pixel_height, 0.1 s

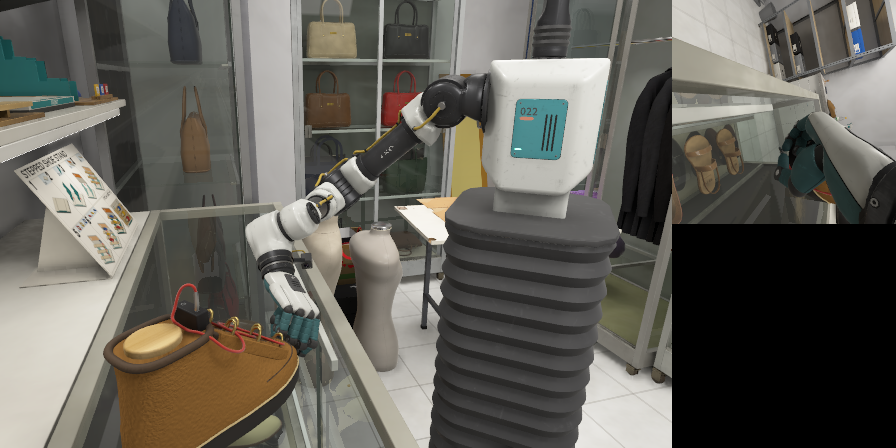R -84 447 655, -25 87 -42, 78 -8 -62, 0, tips 17 37 106, 19 56 108, 6 44 74, -10 41 66, -21 40 59. Base. Camera 446, 0 31 95, 100 0 0

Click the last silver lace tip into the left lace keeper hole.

R286356000500500500500t501500501i500495500m500500500r500500500l500500500 B500500500
